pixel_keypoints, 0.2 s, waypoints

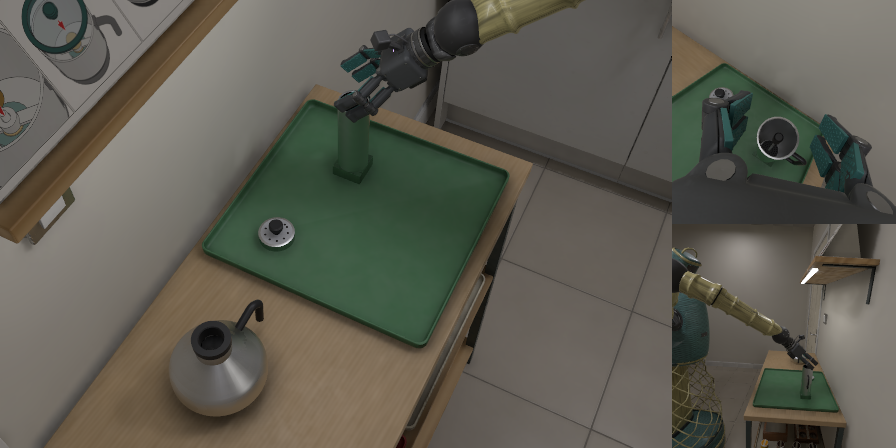R 26 -233 1411, -74 32 59, 12 -80 58, 86. Camera 1223, -1 -59 -81

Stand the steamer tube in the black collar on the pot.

R568265511
